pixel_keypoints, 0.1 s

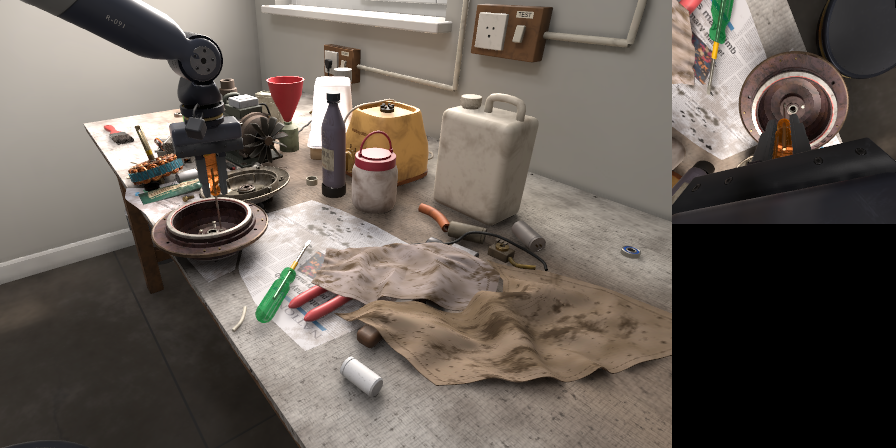R -219 -64 785, 0 87 49, -91 21 -36, 19. Base. Camera 461, 0 -87 -49

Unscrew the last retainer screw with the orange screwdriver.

R369351503384446502374451503 B500500500
